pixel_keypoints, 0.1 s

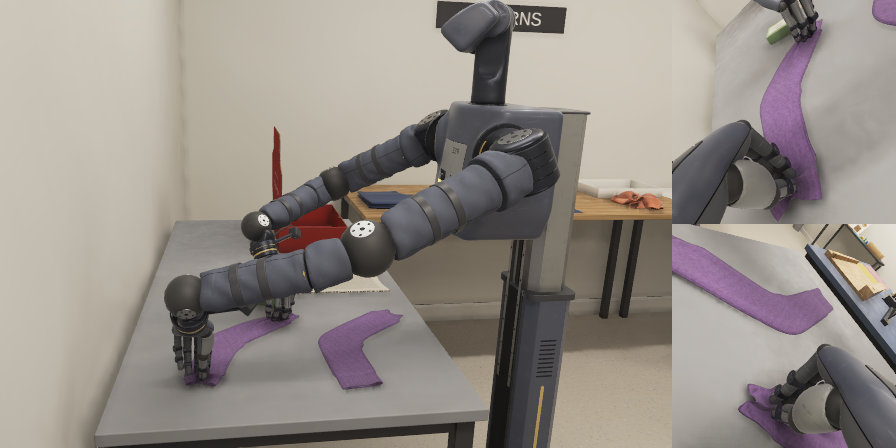R -125 215 1416, -3 97 25, 60 22 -77, 0, tips 13 39 125, 22 50 126, 4 52 126, -13 47 122, -28 49 109. L -254 282 1142, -3 97 25, 14 26 -96, 0, tips 14 -40 125, 20 -53 126, 4 -51 126, -12 -47 122, -27 -49 110. Base. Camera 586, 3 -97 -25

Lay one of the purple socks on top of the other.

R449551497447621497451625497t505526489i497488494m501493496r500499499l500500500 L369619495370709495371703495t503475489i500514494m500508496r500499500l500500500
